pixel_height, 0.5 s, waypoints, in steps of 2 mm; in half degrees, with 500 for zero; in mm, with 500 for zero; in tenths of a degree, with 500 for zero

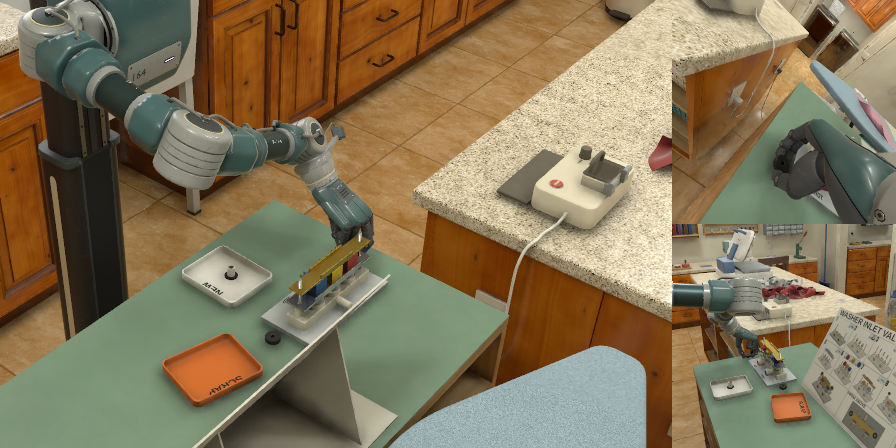R 87 1170 1519, 0 100 1, 85 1 -52, 18, tips 15 30 124, 23 63 125, 6 64 126, -10 42 56, -22 42 51. Base. Camera 2045, 3 59 80, 100 -5 0

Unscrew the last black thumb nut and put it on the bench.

R348249431499510501485t501509498i499494499m500496499r500500500l501500500 B500500500
